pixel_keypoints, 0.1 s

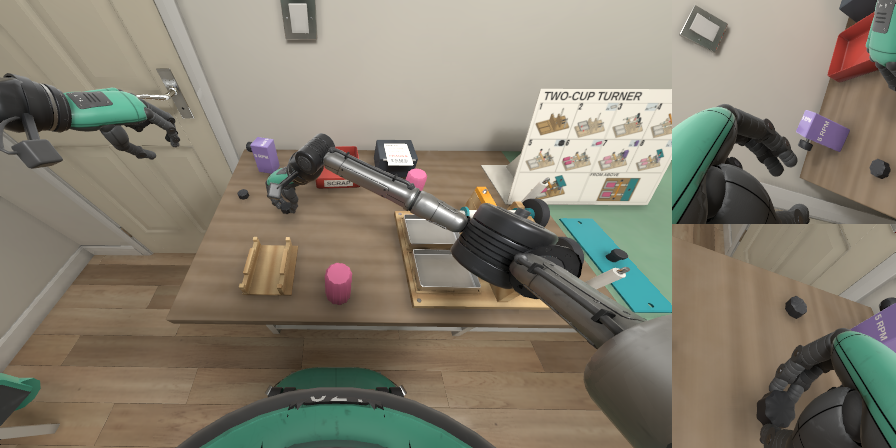R -133 -48 603, 0 61 79, -84 -43 33, 24, tips 15 27 124, 24 66 125, 6 66 125, -10 42 56, -21 40 51. L -349 -154 444, -7 25 97, -69 69 -23, 32, tips 15 -23 124, 23 -70 125, 6 -70 125, -10 -40 66, -22 -39 59. Base. Head 0 46. Camera 494, 0 -62 -78

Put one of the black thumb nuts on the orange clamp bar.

R462408466473468475465461467t502514496i499492498m500495498r500502499l500501500 L269312499312396498337370501t500500500i500500500m500501500r500500500l500500500 B500500500
